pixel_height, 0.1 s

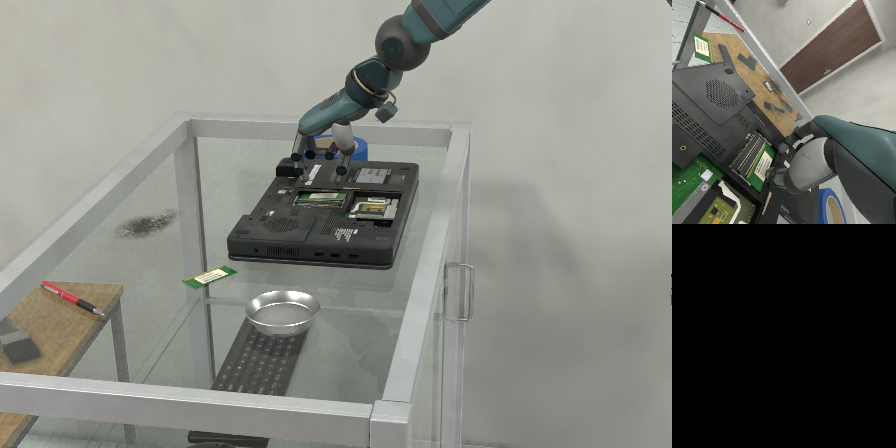R -23 520 1400, 3 98 18, -97 -1 23, 9, tips 20 34 124, 21 81 126, 5 35 76. Camera 584, -1 39 92, 100 2 0

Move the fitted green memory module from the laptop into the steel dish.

R327173064500500500513t499490500i500508499m500500501
